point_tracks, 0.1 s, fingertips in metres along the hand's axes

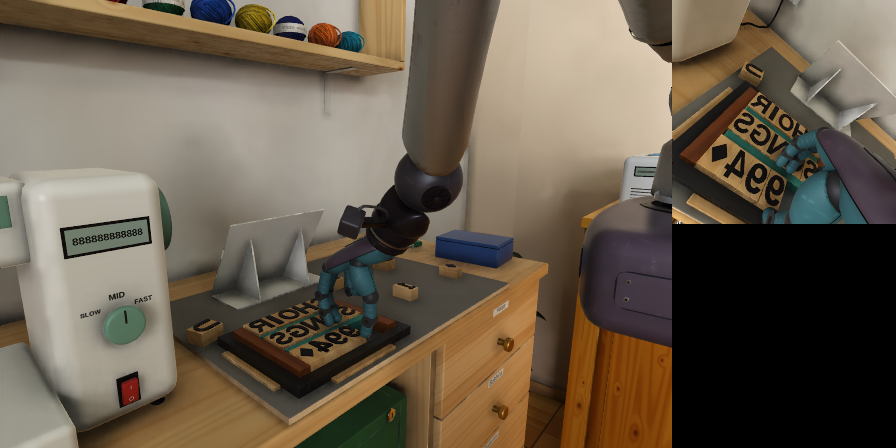R 18 138 580, 2 98 21, -71 -13 69, 47, tips 15 16 124, 24 77 126, 6 77 125, -10 41 61, -22 40 54. Base. Camera 1062, -1 -98 -20
0: (346.5, 238.3, 0.555)
1: (365.5, 327.9, 0.557)
2: (330.9, 313.9, 0.603)
3 thumb: (0.015, 0.016, 0.124)
4 index: (0.024, 0.077, 0.126)
5 middle: (0.006, 0.077, 0.125)
6 ring: (-0.010, 0.041, 0.061)
7 little: (-0.022, 0.040, 0.054)
base: (0.000, 0.000, 0.000)

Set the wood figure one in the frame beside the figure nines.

0: (356.2, 223.5, 0.575)
1: (375.9, 310.6, 0.575)
2: (339.1, 297.4, 0.624)
3 thumb: (0.015, 0.013, 0.124)
4 index: (0.024, 0.080, 0.126)
5 middle: (0.006, 0.080, 0.125)
6 ring: (-0.010, 0.041, 0.062)
7 little: (-0.022, 0.039, 0.058)
